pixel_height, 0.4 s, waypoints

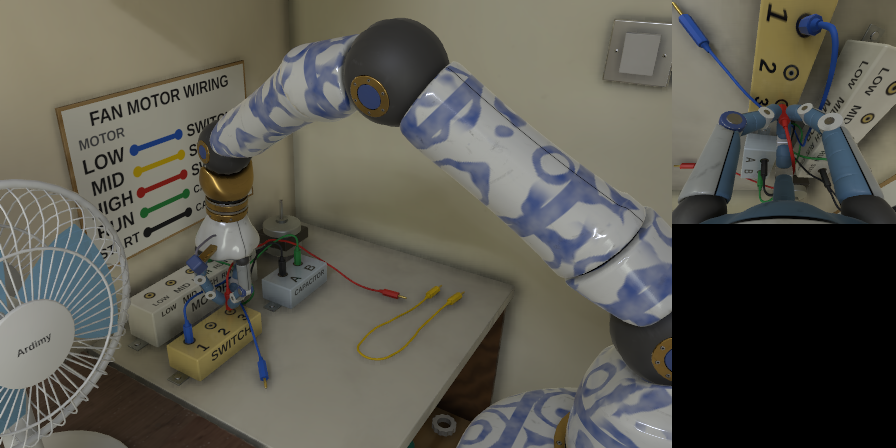R -168 516 781, -8 99 7, -66 -11 74, 6, tips 0 -12 146, 9 6 147, -10 5 146. Base. Camera 586, 0 45 89, 100 0 0

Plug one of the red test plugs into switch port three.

R229299062501500501516t500525484i469481474m528484476 B500500500
